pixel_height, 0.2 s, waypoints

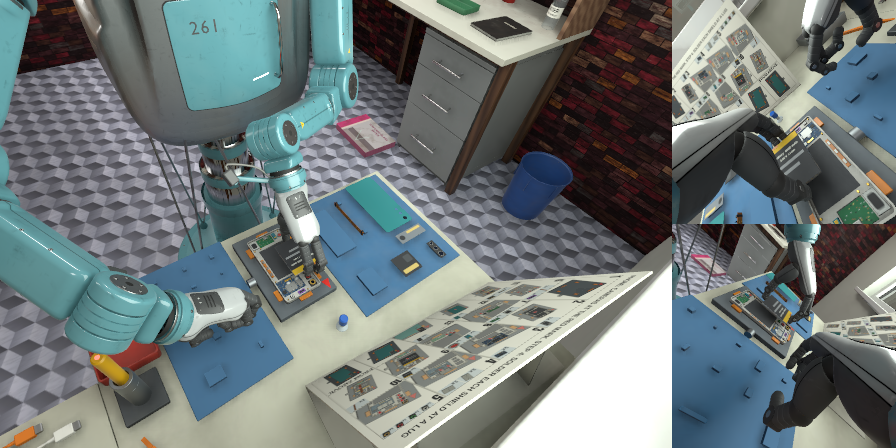R -125 584 245, 0 100 0, 86 0 51, 25, tips 16 19 106, 17 74 107, 7 44 74. L -20 587 401, 0 100 0, -58 0 81, 71, tips 15 -2 125, 21 -88 126, 4 -89 125. Base. Camera 641, 7 77 63, 100 -9 0

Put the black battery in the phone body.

R226328056500500500501t500500500i499500500m500500500 L284251047500500500485t500487501i500508500m500504500
